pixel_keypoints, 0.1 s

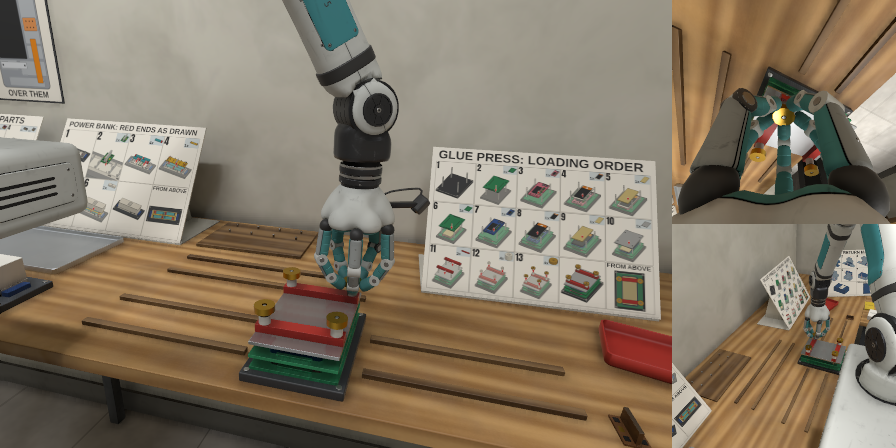R 26 85 588, -5 95 32, -64 22 -74, 22, tips 0 -19 146, 17 -5 146, 12 16 146, -11 16 146, -18 -6 146. Base. Camera 361, 4 -95 -32

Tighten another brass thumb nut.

R521469500528575496503586504t500499500i501500500m500500500r499499500l500500500 B500500500
